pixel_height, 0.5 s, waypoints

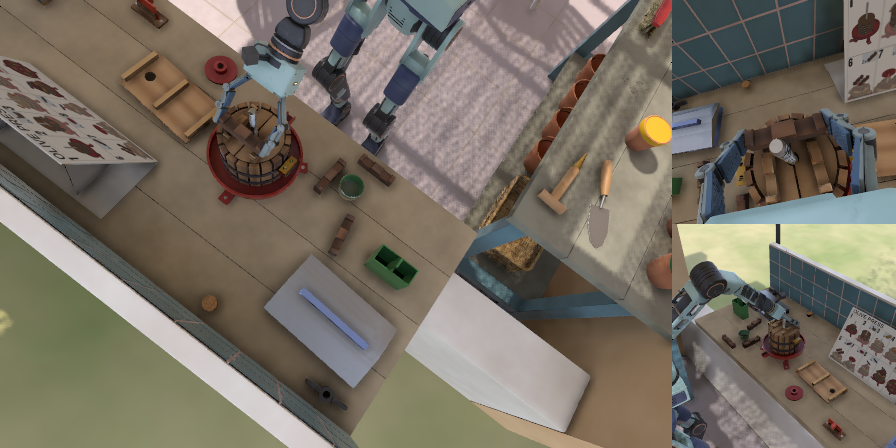R -70 798 400, -42 71 -57, -80 1 59, 109. Base. Camera 1019, 15 96 25, 99 -16 0

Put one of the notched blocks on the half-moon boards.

R243134215501499500490
